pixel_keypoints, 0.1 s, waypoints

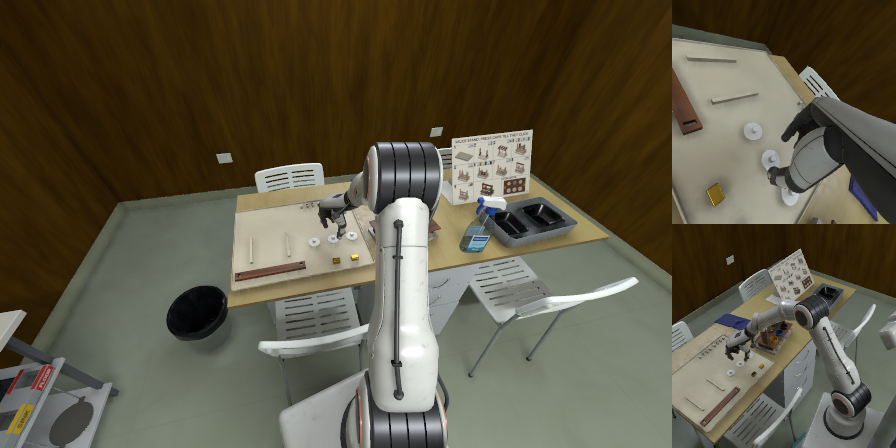R -13 22 1029, -1 73 69, -67 -51 54, 35, tips 21 27 177, 22 106 178, 9 61 105, -14 57 94, -30 55 85. Base. Head -24 43. Camera 794, 0 -72 -69

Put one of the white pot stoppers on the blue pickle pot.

R495473501499512504492504498t500503500i500497500m500500500r500500500l500500499 B500500500 E500500
